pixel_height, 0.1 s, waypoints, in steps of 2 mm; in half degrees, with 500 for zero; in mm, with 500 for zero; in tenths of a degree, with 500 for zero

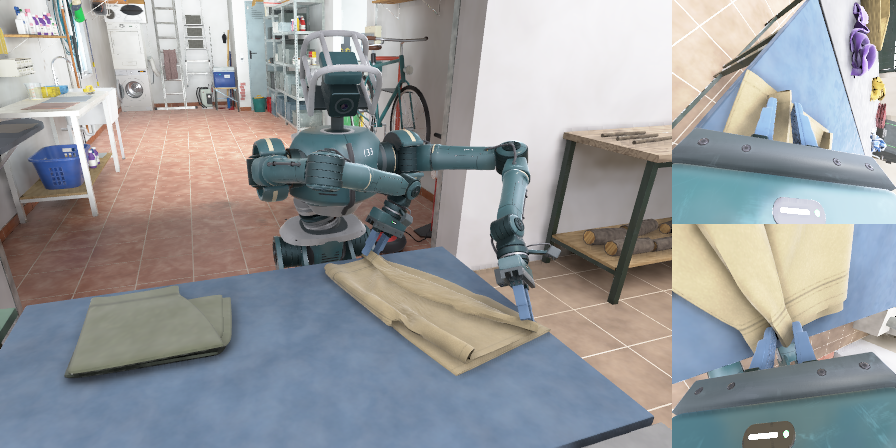R 101 548 1105, -46 86 -21, -74 -50 -44, 24. L 414 545 796, 2 64 -76, -58 -62 -54, 22. Base. Camera 1383, 0 39 92, 100 -1 0

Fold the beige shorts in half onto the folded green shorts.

R371251418503500496500 L526315419504500496500 B500500500
